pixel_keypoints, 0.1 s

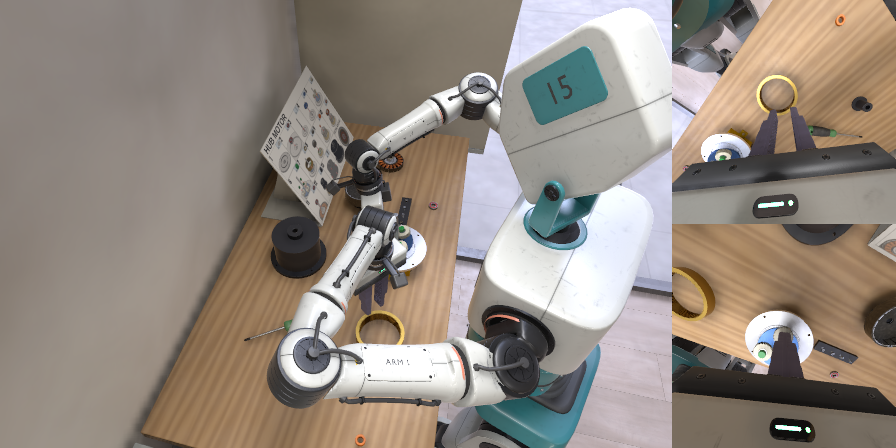R 119 24 1229, 24 67 70, 0 -72 70, 0. L 80 174 1028, 4 66 75, -81 46 -36, 25. Base. Camera 1052, -4 -66 -75

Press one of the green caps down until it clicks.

R538474515547526514546517514 L536568501526624501542608501 B500500500
